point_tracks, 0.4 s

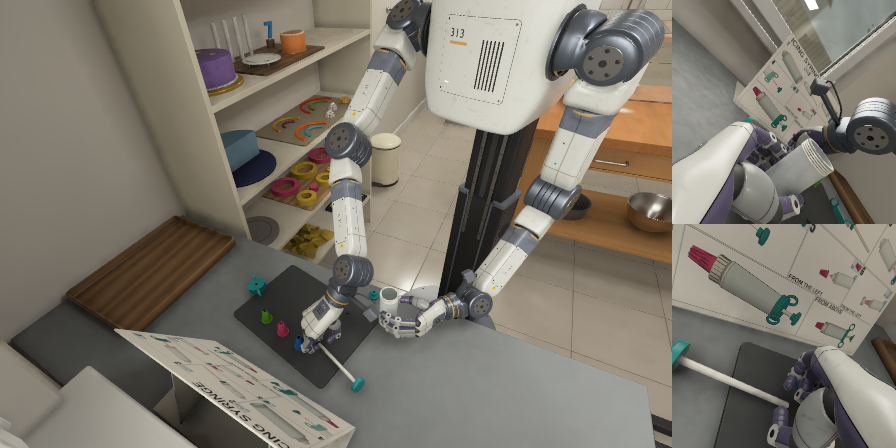R -32 302 839, 6 77 64, -86 36 -36, 11, tips 17 29 107, 18 66 108, 6 44 74, -10 40 67, -21 39 60. L 132 210 844, -93 -18 32, 37 -59 72, 36, tips 15 -21 124, 21 -72 125, 4 -72 125, -12 -72 121, -28 -69 110. Camera 787, -6 -77 -64
0: (317.8, 315.7, 0.762)
1: (327.6, 341.3, 0.844)
2: (316.9, 347.3, 0.833)
3: (0.017, 0.029, 0.107)
4: (0.018, 0.066, 0.108)
5: (0.006, 0.044, 0.074)
6: (-0.010, 0.040, 0.067)
7: (-0.021, 0.039, 0.060)
10: (436.9, 320.0, 0.805)
11: (390.5, 298.3, 0.864)
12: (384.8, 315.6, 0.824)
13: (0.015, -0.021, 0.124)
14: (0.021, -0.072, 0.125)
15: (0.004, -0.072, 0.125)
16: (-0.012, -0.072, 0.121)
17: (-0.028, -0.069, 0.110)

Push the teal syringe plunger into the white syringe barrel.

0: (318.8, 321.7, 0.777)
1: (328.4, 346.3, 0.859)
2: (317.8, 352.3, 0.848)
5: (0.007, 0.043, 0.074)
6: (-0.010, 0.040, 0.066)
7: (-0.021, 0.038, 0.060)
10: (436.9, 320.0, 0.805)
11: (389.8, 300.5, 0.859)
12: (385.6, 313.3, 0.829)
13: (0.014, -0.052, 0.114)
14: (0.020, -0.054, 0.121)
15: (0.004, -0.062, 0.122)
16: (-0.013, -0.069, 0.121)
17: (-0.027, -0.068, 0.109)
